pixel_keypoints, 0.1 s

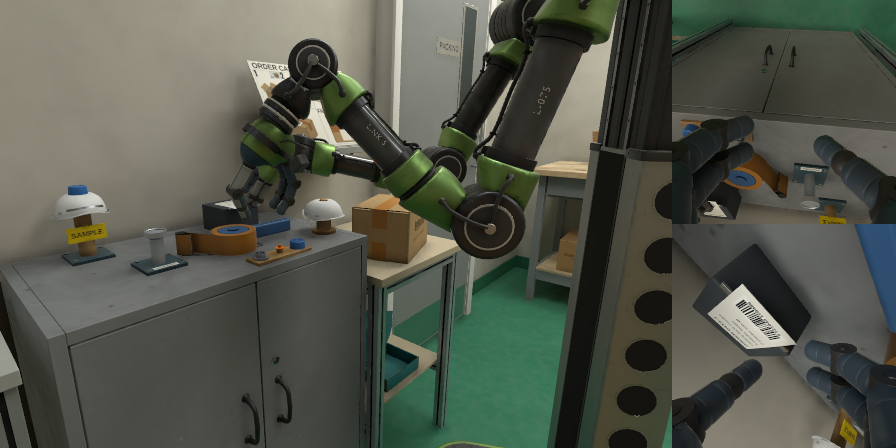R -240 -79 1099, -64 60 49, 16 72 -67, 33, tips 0 -26 145, 12 24 147, -12 24 147. L -125 -28 690, -17 83 53, -74 25 -63, 46, tips 0 32 146, 12 -31 147, -12 -31 147. Base. Camera 436, -1 -97 -25

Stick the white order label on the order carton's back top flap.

R440414497414439502421467517t500500500i500500500m500500500 L432375500408481497443467502t500500500i500500500m500500500 B500500500
